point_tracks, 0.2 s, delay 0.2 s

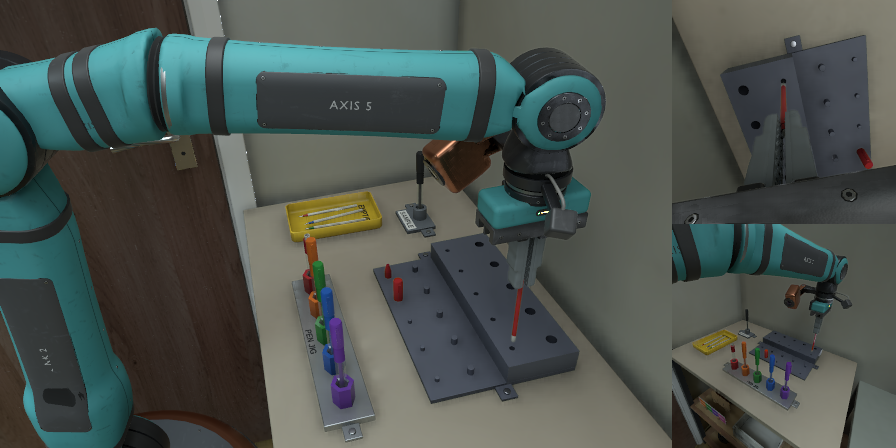R 226 62 653, 8 83 56, -98 18 -13, 5. Camera 597, -8 -83 -56
0: (533.3, 189.2, 0.586)
1: (530.3, 272.3, 0.654)
2: (511.4, 276.2, 0.651)

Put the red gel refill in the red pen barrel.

0: (493.5, 92.9, 0.554)
1: (495.5, 190.6, 0.623)
2: (474.0, 194.6, 0.619)
